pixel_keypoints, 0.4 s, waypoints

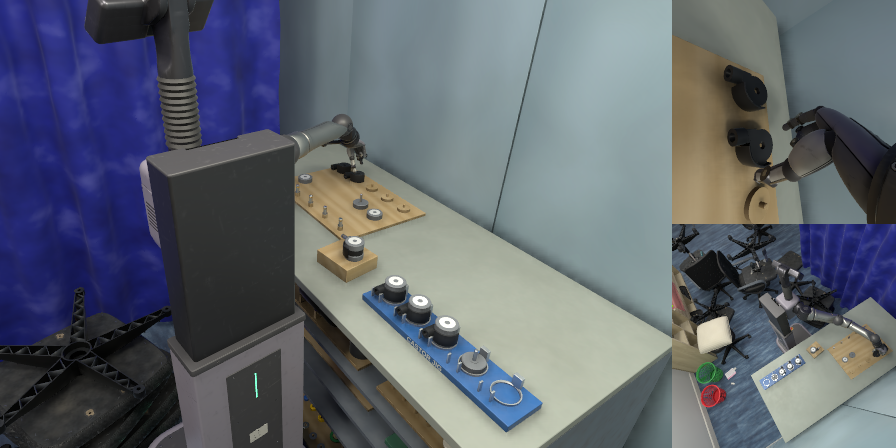R 77 -205 1728, 21 88 42, 34 -47 81, 45, tips 12 0 105, 13 78 105, 5 36 62, -8 34 55. Base. Camera 763, 4 -86 -51

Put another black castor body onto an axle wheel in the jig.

R514377510518429512523420507t500505500i500495500m500500499r500500500 B500500500
